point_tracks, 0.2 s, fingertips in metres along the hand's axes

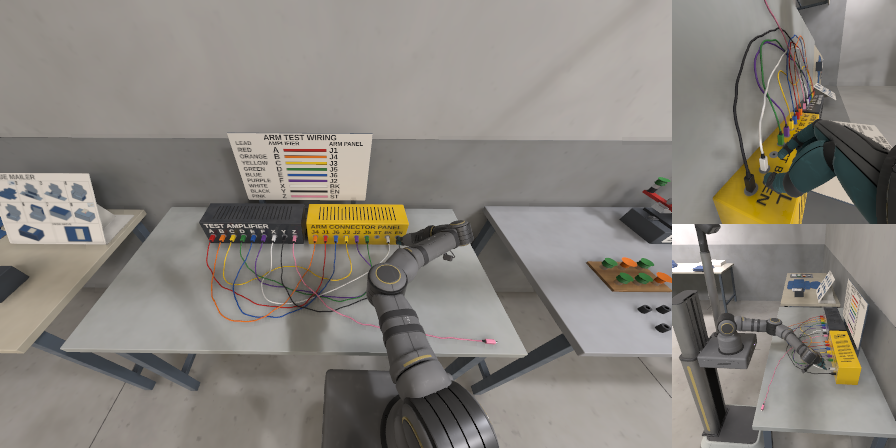R 251 63 874, -6 8 99, -100 7 -6, 14, tips 14 21 104, 13 58 106, 6 37 58. Base. Camera 760, 0 -71 -70
0: (415.4, 239.6, 0.755)
1: (407.0, 239.7, 0.875)
2: (398.0, 240.4, 0.873)
3 thumb: (0.014, 0.021, 0.104)
4 index: (0.013, 0.058, 0.106)
5 middle: (0.006, 0.037, 0.058)
base: (0.000, 0.000, 0.000)

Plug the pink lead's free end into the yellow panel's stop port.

0: (415.9, 240.0, 0.750)
1: (407.3, 240.2, 0.871)
2: (398.2, 240.9, 0.868)
3 thumb: (0.013, 0.021, 0.104)
5 middle: (0.006, 0.037, 0.062)
